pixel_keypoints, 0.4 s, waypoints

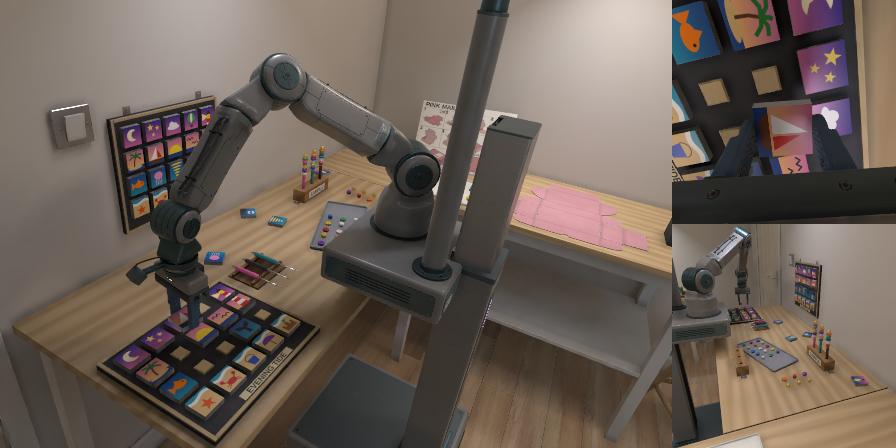R -314 191 937, -9 87 49, -79 -36 49, 49. Base. Camera 1536, 9 -87 -48

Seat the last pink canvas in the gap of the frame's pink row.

R339583470355665476332646467 B500500500
